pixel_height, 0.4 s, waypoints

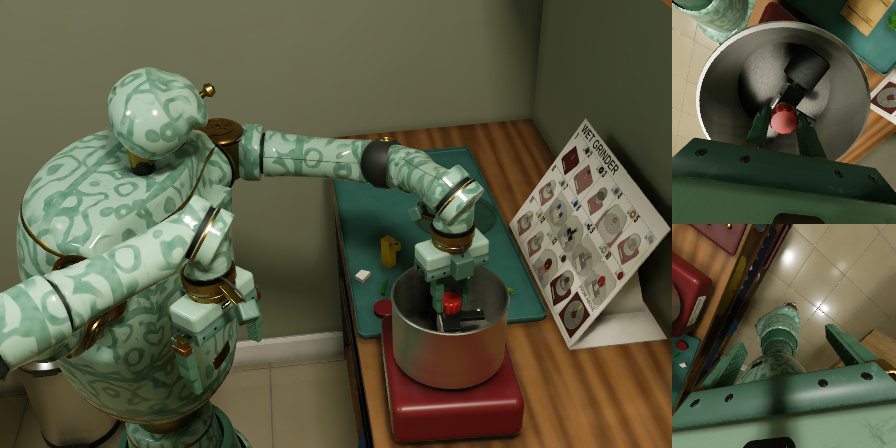R -195 763 800, 1 100 0, -60 0 -80, 110. L 140 873 1029, 0 100 1, 93 0 37, 35. Base. Camera 1091, -3 57 82, 100 6 0

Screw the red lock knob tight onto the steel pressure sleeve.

R225357327 L449300217500489501515 B500500500
